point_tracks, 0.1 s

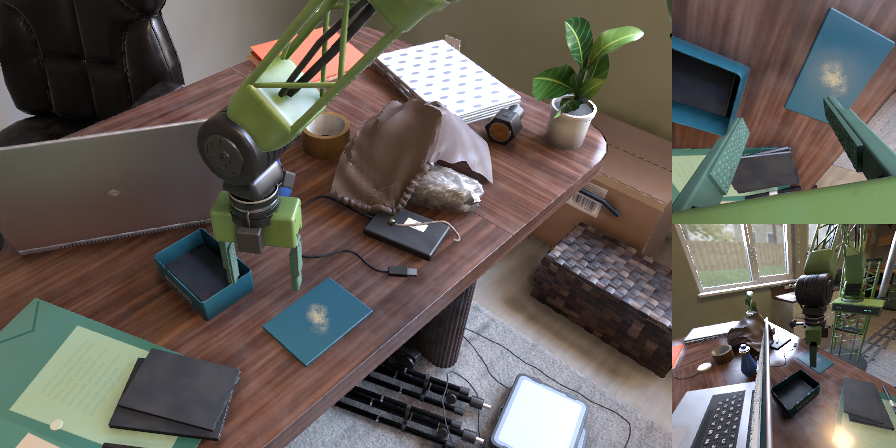R -104 79 845, 1 75 66, 99 9 -12, 83. Camera 722, -1 -73 -68
0: (255.7, 214.5, 0.765)
1: (229.5, 273.5, 0.851)
2: (298.4, 280.8, 0.839)

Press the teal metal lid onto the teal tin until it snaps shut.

0: (264.7, 219.2, 0.760)
1: (239.9, 273.4, 0.852)
2: (305.6, 289.2, 0.828)
